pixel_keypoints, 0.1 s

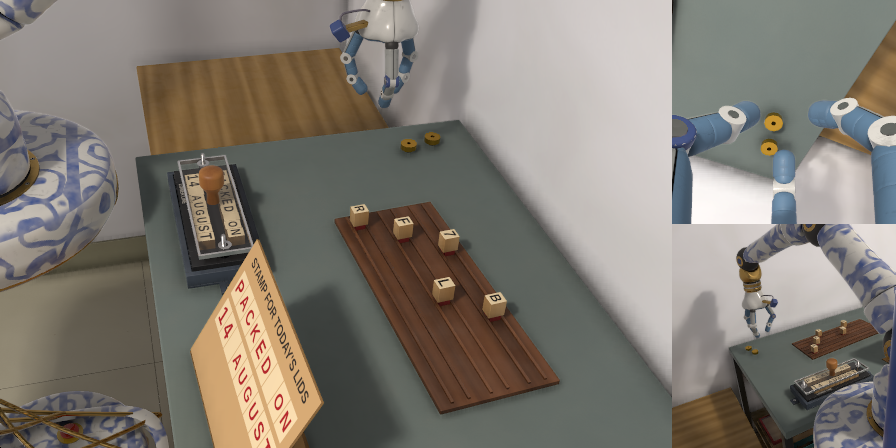R 67 -202 1219, -5 80 60, -17 -60 78, 40, tips 0 -28 146, 25 14 146, -24 14 146. Base. Camera 1499, 3 -80 -61

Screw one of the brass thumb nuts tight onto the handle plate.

R572201535572324533559294534t500500500i500500500m500500500 B500500500
